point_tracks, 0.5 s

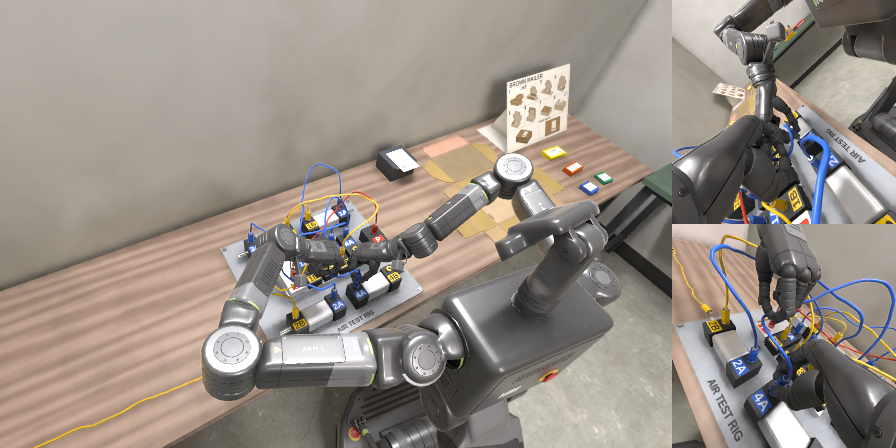R 65 150 1128, -25 76 60, -87 -45 20, 6, tips 15 36 124, 25 54 125, 6 60 125, -10 43 56, -22 42 51. L -18 131 1065, 8 59 81, -92 35 -16, 0, tips 17 -38 107, 19 -52 108, 7 -45 63, -10 -43 56, -22 -42 51. Base. Camera 1863, 10 -64 -76
0: (370.9, 245.1, 1.056)
1: (361.9, 278.2, 1.125)
2: (353.9, 273.9, 1.131)
3: (0.015, 0.036, 0.124)
4: (0.025, 0.054, 0.125)
5: (0.006, 0.060, 0.125)
6: (-0.010, 0.043, 0.056)
7: (-0.022, 0.042, 0.051)
10: (323.8, 247.8, 0.968)
11: (324.8, 273.3, 1.063)
12: (331.7, 270.6, 1.067)
13: (0.017, -0.038, 0.107)
14: (0.019, -0.052, 0.108)
15: (0.007, -0.045, 0.063)
16: (-0.010, -0.043, 0.056)
17: (-0.022, -0.042, 0.051)
base: (0.000, 0.000, 0.000)

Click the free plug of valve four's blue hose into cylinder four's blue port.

0: (370.3, 248.9, 1.065)
1: (360.5, 280.8, 1.135)
2: (354.3, 277.4, 1.139)
3: (0.017, 0.059, 0.115)
4: (0.022, 0.043, 0.121)
5: (0.006, 0.047, 0.119)
6: (-0.011, 0.043, 0.056)
7: (-0.021, 0.041, 0.052)
10: (323.8, 247.8, 0.968)
11: (324.7, 273.4, 1.063)
12: (331.8, 270.6, 1.067)
13: (0.018, -0.047, 0.102)
14: (0.020, -0.044, 0.103)
15: (0.007, -0.044, 0.063)
16: (-0.011, -0.042, 0.056)
17: (-0.021, -0.041, 0.052)
